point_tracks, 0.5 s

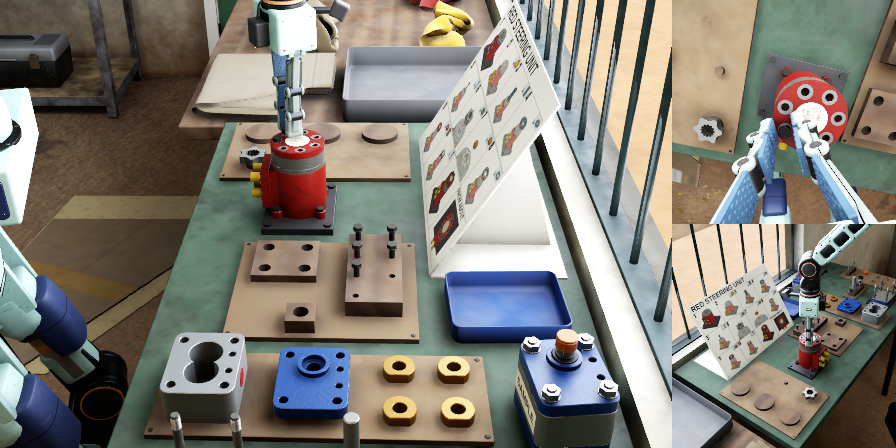R -71 -159 1300, 2 84 53, 43 48 -77, 19. Base. Camera 1527, -2 -85 -53
0: (284.8, 43.7, 1.236)
1: (283.8, 114.1, 1.315)
2: (293.7, 123.9, 1.285)
base: (0.000, 0.000, 0.000)

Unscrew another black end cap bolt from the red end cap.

0: (284.5, 43.4, 1.238)
1: (283.9, 115.4, 1.312)
2: (293.0, 121.9, 1.292)
